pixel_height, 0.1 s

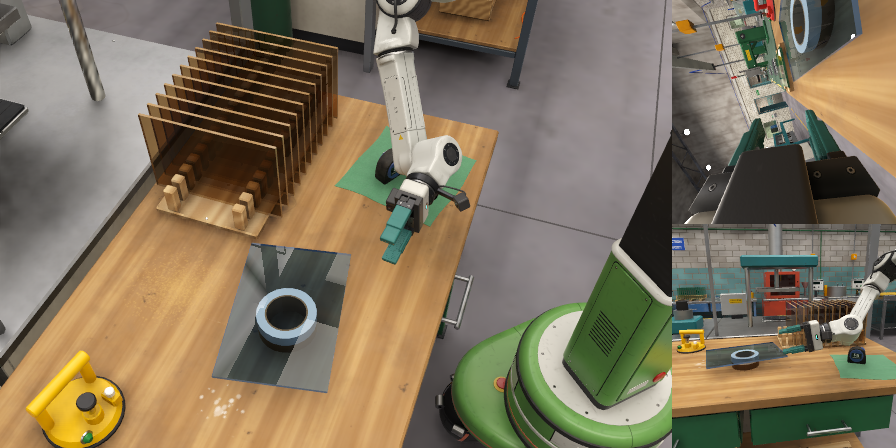R 98 967 801, -45 18 -87, 10 98 15, 60. Camera 1105, 0 75 66, 100 0 0

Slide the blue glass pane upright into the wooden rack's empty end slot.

R379259131497515497500
